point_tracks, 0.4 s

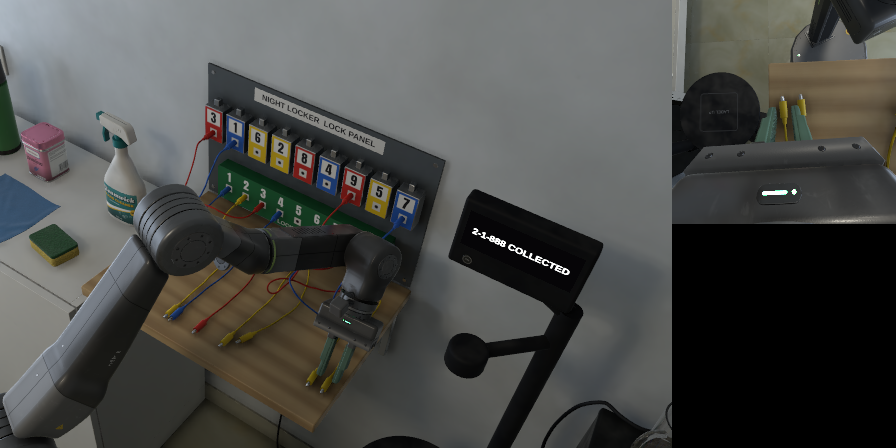R -10 267 1187, -35 92 17, -88 -38 28, 21. Base. Camera 1858, 12 -75 -65
0: (352.5, 311.2, 1.166)
1: (339.3, 376.0, 1.181)
2: (319.4, 365.9, 1.192)
base: (0.000, 0.000, 0.000)

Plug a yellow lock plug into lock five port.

0: (350.5, 317.5, 1.174)
1: (337.5, 381.8, 1.189)
2: (317.7, 371.8, 1.200)
